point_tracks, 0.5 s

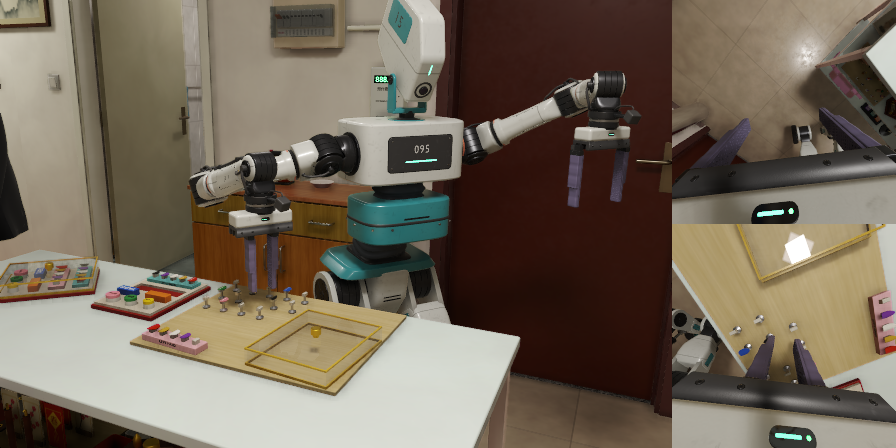R -161 132 1335, -1 97 25, -86 12 -50, 35. L 604 -59 1419, 0 97 25, -90 11 -43, 128. Base. Camera 538, 0 -97 -25
0: (260.2, 230.1, 1.305)
1: (272.8, 281.0, 1.348)
2: (249.7, 285.2, 1.321)
10: (599.9, 146.3, 1.389)
11: (571.0, 200.7, 1.387)
12: (616.4, 195.0, 1.451)
base: (0.000, 0.000, 0.000)

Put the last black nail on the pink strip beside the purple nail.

0: (270.8, 235.4, 1.334)
1: (280.2, 283.4, 1.386)
2: (263.9, 290.5, 1.343)
10: (599.9, 146.5, 1.389)
11: (571.0, 201.0, 1.387)
12: (616.3, 195.3, 1.451)
base: (0.000, 0.000, 0.001)
